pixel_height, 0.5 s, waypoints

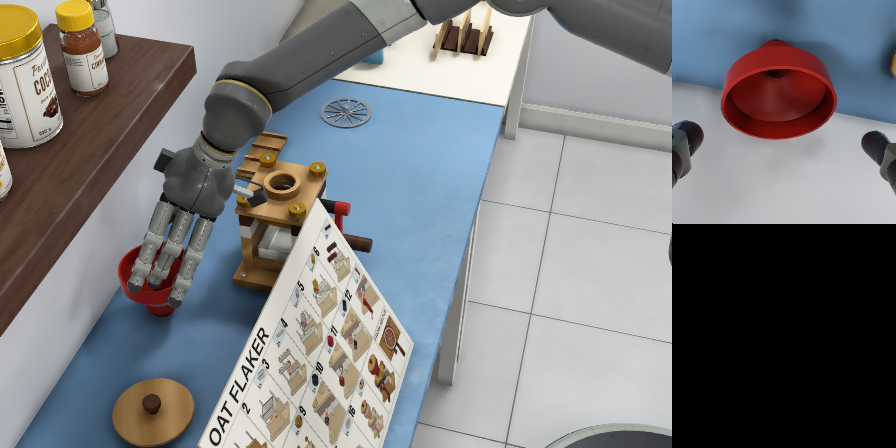R -265 952 1007, -49 87 -9, 3 -9 -100, 126, tips 0 -76 176, 30 123 159, 0 73 178, -30 124 157. Base. Camera 1098, 0 67 74, 100 1 0

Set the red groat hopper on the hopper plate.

R158256116510476499501t500500500i500502498m500500500r500500500 B500500500
